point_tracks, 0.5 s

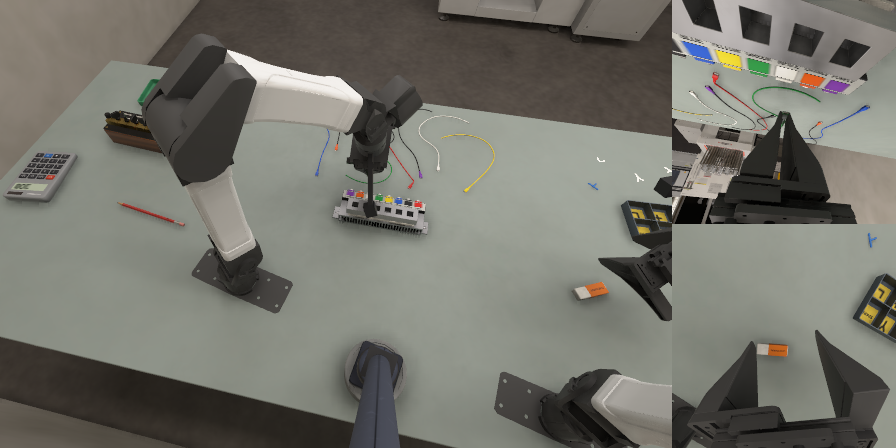R 496 45 582, -7 14 99, 86 -49 13, 75. L 72 -116 744, 12 -2 99, -98 -14 11, 6. Camera 1430, 0 -52 -86
0: (701.1, 243.0, 0.463)
1: (601.0, 262.7, 0.576)
2: (642.3, 235.2, 0.588)
10: (366.4, 161.7, 0.625)
11: (361.9, 169.9, 0.746)
12: (373.7, 171.3, 0.743)

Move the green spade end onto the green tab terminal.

10: (381.7, 167.7, 0.625)
11: (374.3, 181.8, 0.745)
12: (383.3, 183.3, 0.743)
